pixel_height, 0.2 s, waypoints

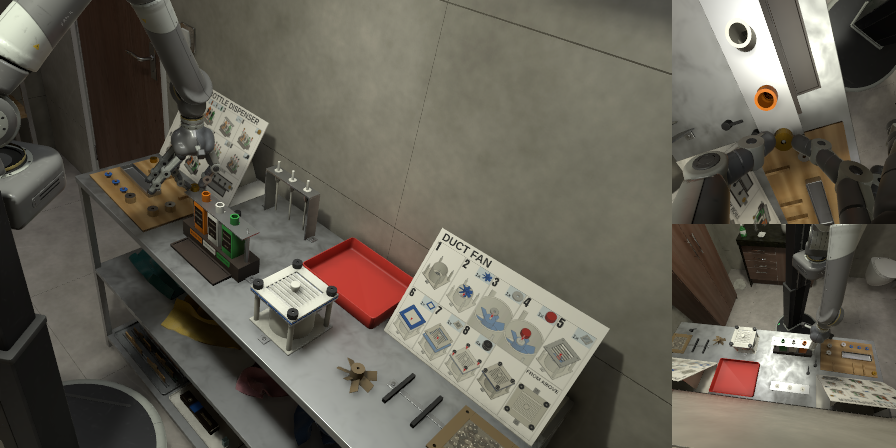R -297 804 1276, 0 100 0, -93 0 -38, 18, tips 0 -22 175, 30 117 163, 0 19 177, -30 116 164. Base. Camera 978, 7 57 82, 99 -13 0

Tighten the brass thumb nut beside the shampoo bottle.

R193181174500520500485t500508498i500492506m500488496r500493505 B500500500
